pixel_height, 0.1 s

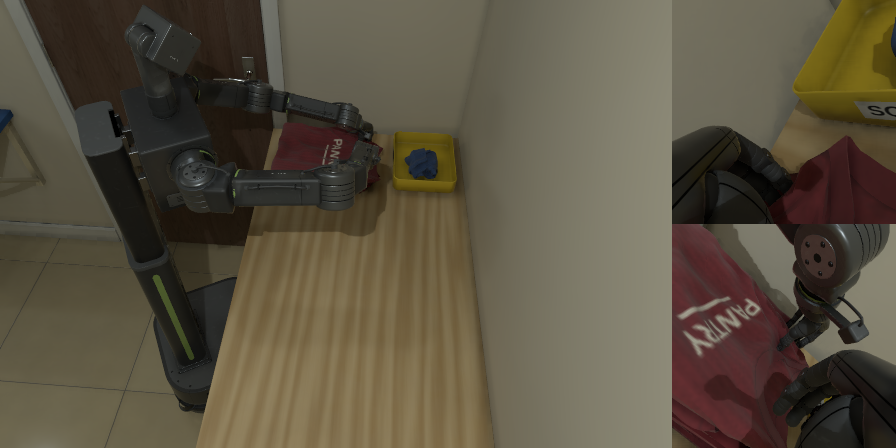R 85 1141 1200, 1 100 8, 11 -8 99, 36, tips 13 15 104, 18 63 105, 3 64 105, -10 64 102, -23 65 92. L 108 1211 1417, 1 100 2, -57 2 -82, 23, tips 12 -19 105, 18 -56 105, 3 -55 106, -11 -56 102, -23 -58 92. Base. Camera 1265, 0 76 65, 100 -1 0

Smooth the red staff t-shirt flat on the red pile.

R360170123500500500499t500499500i500500500m500500500r500500500l500500500 L364143051500500500492t501491498i500504499m500503499r500506500l500506500 B500500500
